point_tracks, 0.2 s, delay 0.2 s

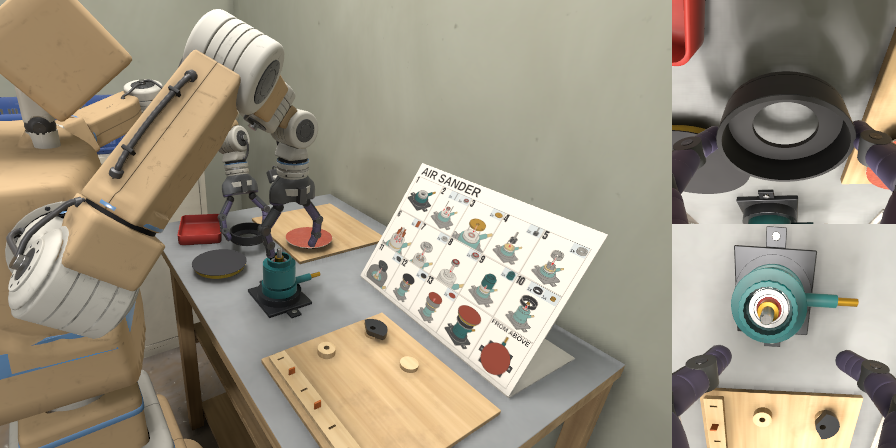R -88 43 842, -5 91 41, 82 -19 54, 76, tips 0 -47 146, 0 46 146. L -231 19 1097, 14 98 13, 83 -18 53, 88, tips 0 54 146, 0 -51 147. Base. Camera 524, 5 -91 -41
0: (291.7, 187.8, 0.793)
1: (269.2, 250.1, 0.816)
2: (311.4, 239.4, 0.868)
3: (0.000, -0.047, 0.146)
4: (0.000, 0.046, 0.146)
10: (238.6, 184.5, 1.082)
11: (265.3, 226.5, 1.126)
12: (226.2, 234.4, 1.069)
13: (0.000, 0.054, 0.146)
14: (0.000, -0.051, 0.147)
base: (0.000, 0.000, 0.000)

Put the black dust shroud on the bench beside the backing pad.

0: (278.7, 184.5, 0.806)
1: (262.3, 249.3, 0.818)
2: (293.8, 232.7, 0.892)
3: (0.000, -0.046, 0.146)
10: (238.3, 194.4, 1.095)
11: (262.4, 235.9, 1.135)
12: (229.0, 243.3, 1.086)
13: (0.000, 0.039, 0.147)
14: (0.000, -0.027, 0.146)
